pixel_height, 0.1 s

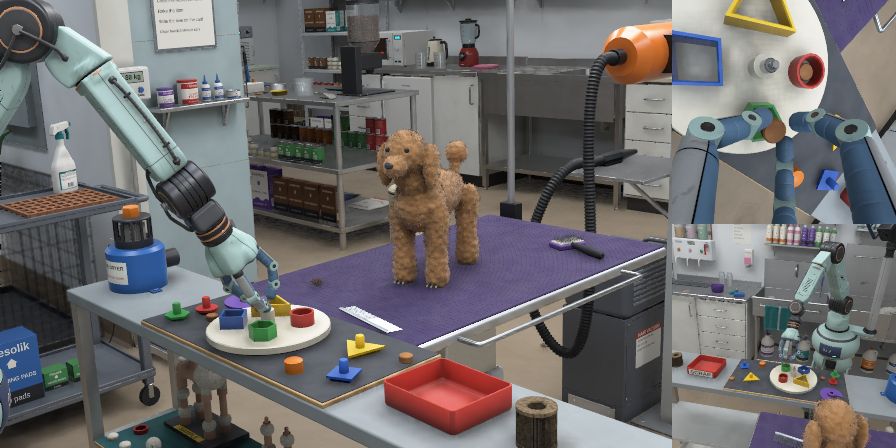R -154 500 1505, 43 86 27, 83 -25 -49, 21, tips 0 -21 146, 12 7 144, -17 11 146. Base. Camera 597, -1 24 97, 100 5 0

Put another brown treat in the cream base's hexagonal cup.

R263300094500500500485t500503499i500500500m503496498 B500500500
